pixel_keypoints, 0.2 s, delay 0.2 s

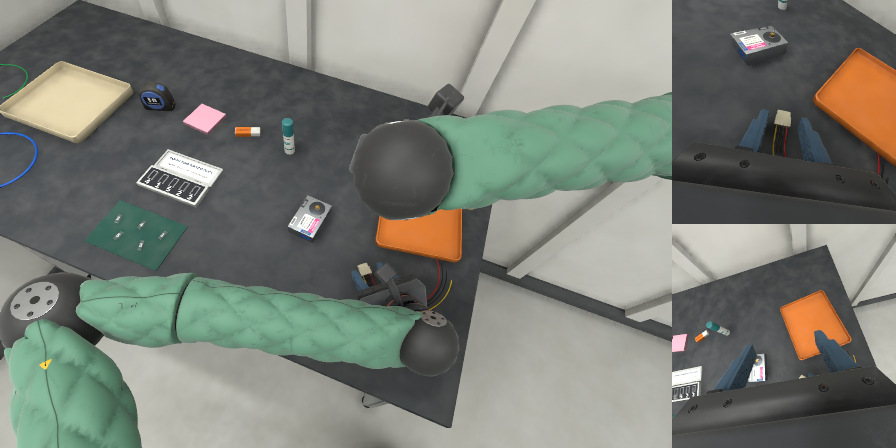R 93 -84 509, 17 -18 97, 93 36 -9, 82. L 65 97 676, -31 -34 89, 94 -27 22, 42. Camera 1473, 6 -50 -86

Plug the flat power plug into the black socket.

R562417500 L557621517544565515515579515
